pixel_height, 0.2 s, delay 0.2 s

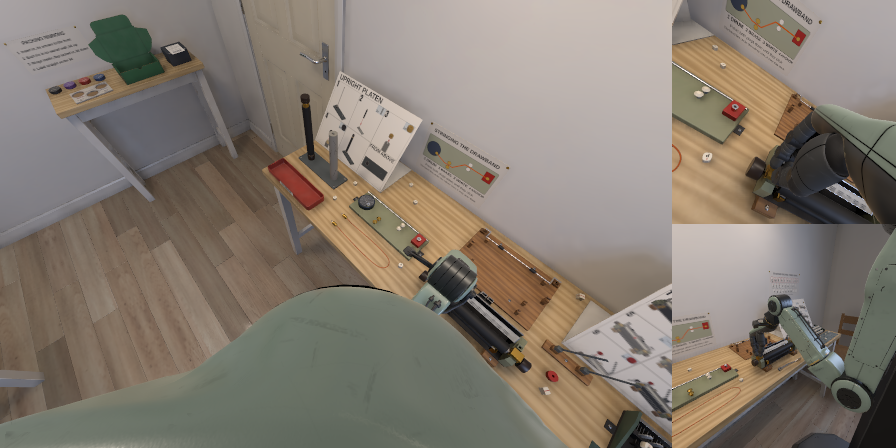R 290 701 270, -7 100 0, 79 5 61, 0, tips 20 46 149, 31 62 150, 8 62 150, -13 48 80. Base. Camera 801, 0 84 54, 100 0 0

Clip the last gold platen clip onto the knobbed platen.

R434279078500500500500t502521493i497489496m499490495r500500497 B500500500
